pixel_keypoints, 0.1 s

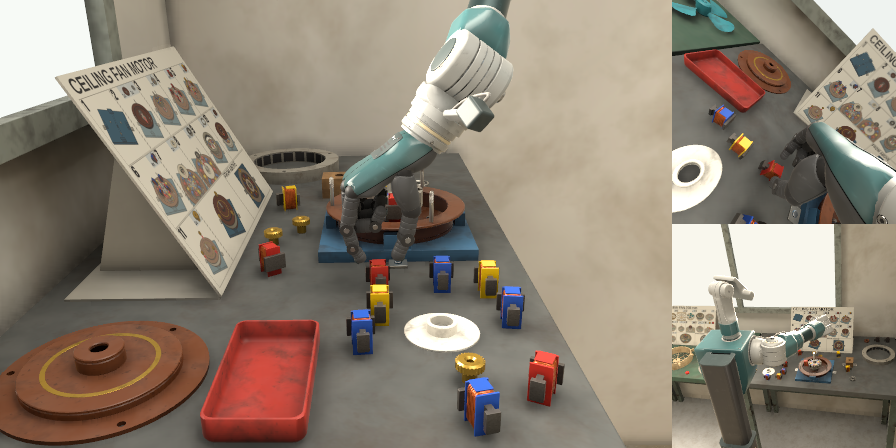R 50 31 724, 5 94 34, -100 6 -3, 16, tips 15 25 124, 15 69 125, 7 43 74, -10 40 66, -21 39 60. Base. Camera 332, -4 -94 -34

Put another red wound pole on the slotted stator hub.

R539405506555552506528555507t500504500i500496500m500500500r500500499l500500500 B500500500
